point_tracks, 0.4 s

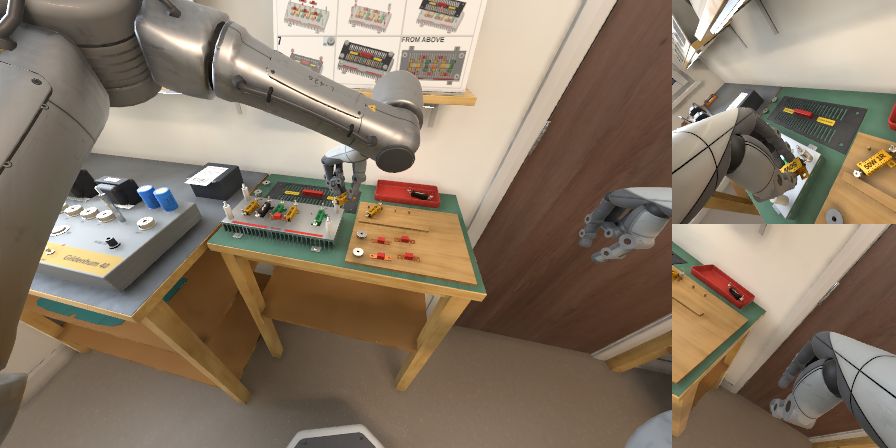R 444 40 386, 0 76 65, 23 -64 74, 8, tips 16 33 134, 16 68 136, 7 47 80, -11 43 71. L 22 -75 536, 1 76 65, 74 43 -51, 11, tips 16 -37 134, 25 -64 135, 7 -64 135, -11 -47 60. Base. Head -5 41. Camera 421, 0 -76 -65
0: (659.5, 186.2, 0.307)
1: (598.4, 252.5, 0.375)
2: (588.2, 240.7, 0.396)
3: (0.016, 0.033, 0.134)
4: (0.016, 0.068, 0.136)
5: (0.007, 0.047, 0.080)
6: (-0.011, 0.043, 0.071)
10: (345.3, 141.7, 0.457)
11: (349.4, 193.9, 0.528)
12: (339.4, 189.2, 0.544)
13: (0.016, -0.037, 0.134)
14: (0.025, -0.064, 0.135)
15: (0.007, -0.064, 0.135)
16: (-0.011, -0.047, 0.060)
base: (0.000, 0.000, 0.000)
head: (-0.082, 0.708)

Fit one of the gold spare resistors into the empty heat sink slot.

0: (659.0, 186.1, 0.307)
1: (598.2, 252.4, 0.375)
2: (588.0, 240.6, 0.396)
3: (0.015, 0.033, 0.134)
10: (300.1, 149.1, 0.485)
11: (308.6, 196.2, 0.561)
12: (301.1, 195.0, 0.565)
13: (0.016, -0.051, 0.130)
14: (0.025, -0.056, 0.133)
15: (0.006, -0.059, 0.133)
